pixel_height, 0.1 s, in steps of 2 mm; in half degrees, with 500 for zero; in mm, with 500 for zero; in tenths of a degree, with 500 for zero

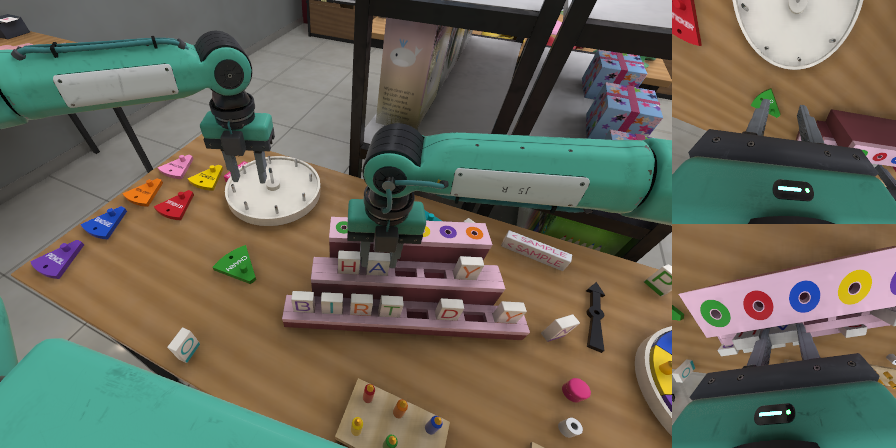R 74 459 334, 0 100 0, 100 0 -6, 37. L -168 405 494, -1 100 0, 100 1 -6, 42. Base. Camera 1390, 0 74 67, 100 0 0

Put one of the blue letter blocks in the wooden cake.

R378258466500500500515 L248174493 B500500500
